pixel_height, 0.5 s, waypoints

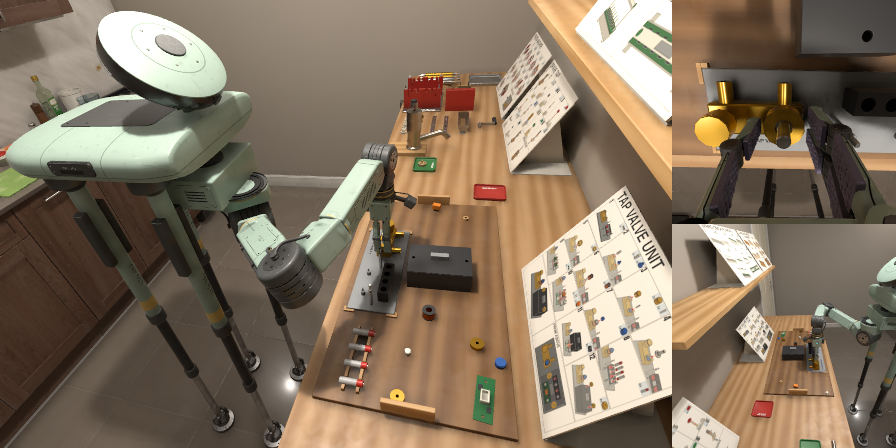R 52 658 785, 0 100 0, -25 0 -97, 51. Base. Camera 727, -7 60 80, 99 12 0

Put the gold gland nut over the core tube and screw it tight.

R383238069500373500500 B500500500
